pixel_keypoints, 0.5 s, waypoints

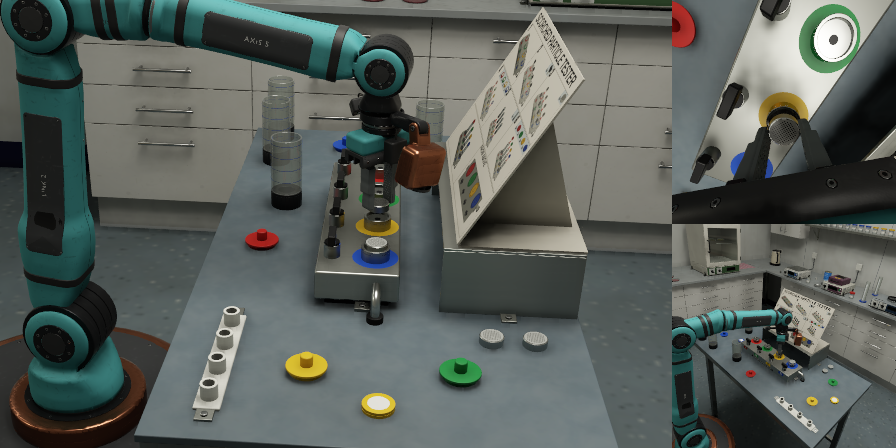R 70 -42 1547, -2 90 44, 78 -26 57, 34. Base. Camera 753, 2 -90 -44

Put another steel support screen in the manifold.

R543373504530479506551469502 B500500500
